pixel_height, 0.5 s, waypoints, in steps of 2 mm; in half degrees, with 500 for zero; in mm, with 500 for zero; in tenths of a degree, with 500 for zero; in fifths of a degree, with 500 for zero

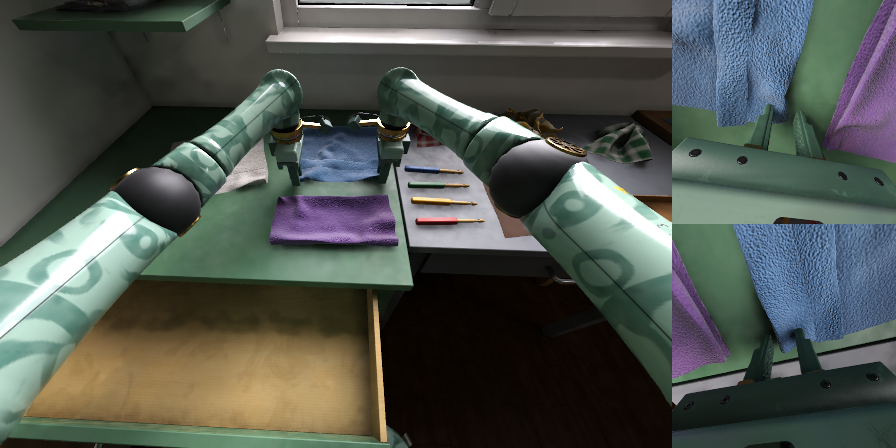R 122 413 490, 0 100 5, 3 -5 100, 28. L -103 413 479, 2 100 5, -2 5 -100, 27. Base. Head 0 52. Camera 1193, 0 79 61, 100 0 0

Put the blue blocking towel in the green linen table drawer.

R381175386 L296178386 B500500500
